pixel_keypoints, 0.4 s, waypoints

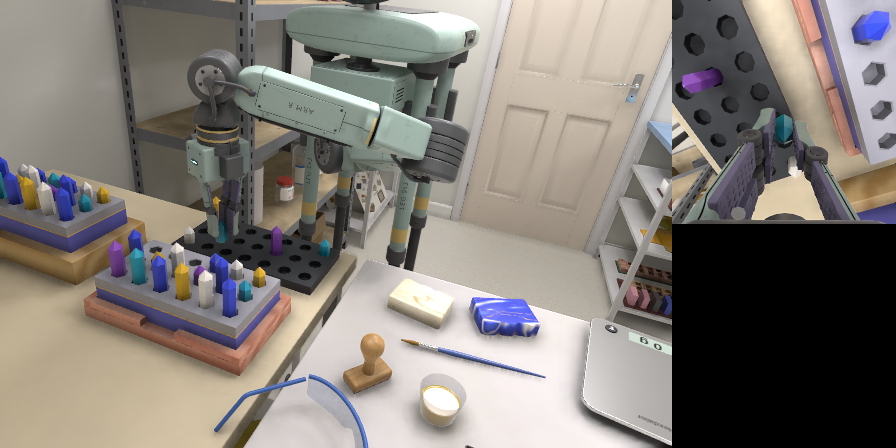R -197 -1 782, -9 88 47, -71 28 -65, 16. Base. Camera 1370, 9 -88 -47

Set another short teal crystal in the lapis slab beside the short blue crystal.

R359400385370504396356516391
